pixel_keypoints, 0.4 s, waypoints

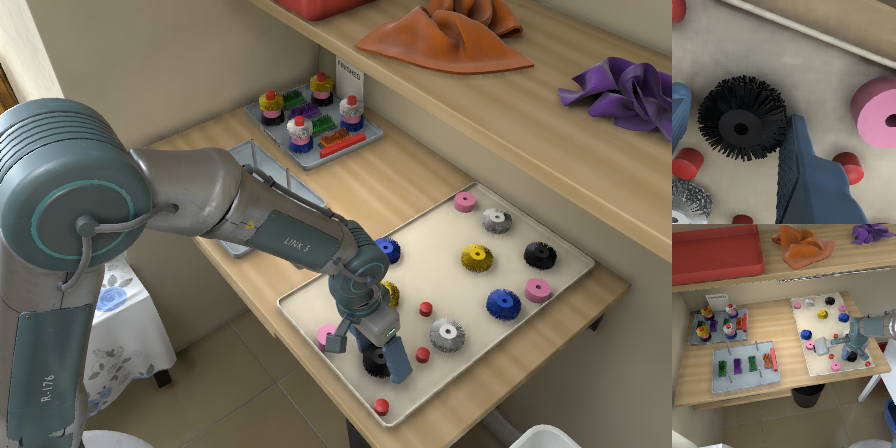R 54 196 928, 14 62 78, -66 -52 54, 62. Base. Camera 816, -1 -71 -70

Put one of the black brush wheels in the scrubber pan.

R524624502550704502515656501 B500500500
